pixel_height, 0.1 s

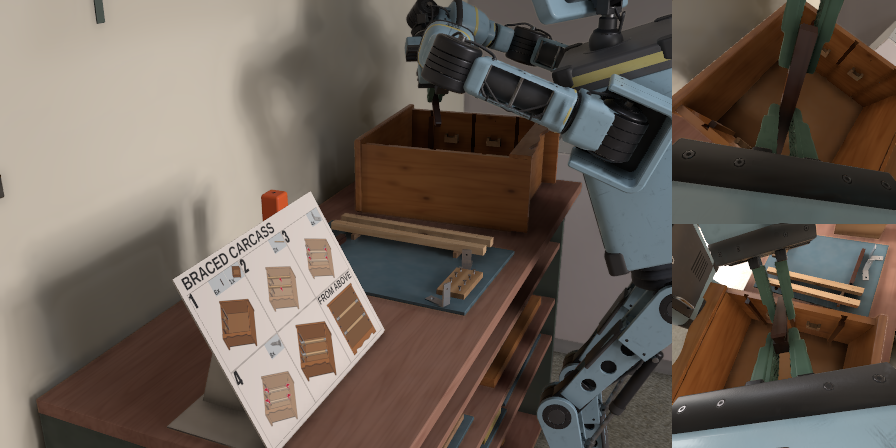R 237 410 2070, 5 70 -71, -100 -1 -7, 13. L 240 443 2014, -6 71 70, 100 1 7, 13. Base. Camera 750, -1 36 93, 100 2 0

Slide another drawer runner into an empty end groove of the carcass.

R430078340500500500487 L434096307500500500487 B500501489
